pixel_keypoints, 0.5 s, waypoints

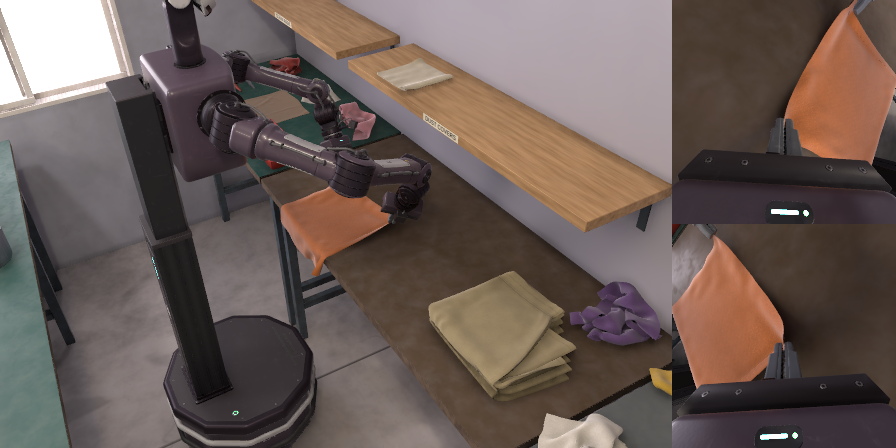R 170 -15 1915, -20 39 90, 97 22 12, 2. L 30 -170 2141, 31 95 8, -56 25 -79, 1. Base. Camera 1176, -7 -80 -59

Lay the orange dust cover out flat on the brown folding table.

R575466505561488506565490505 L503371506514422507516421504 B500500500
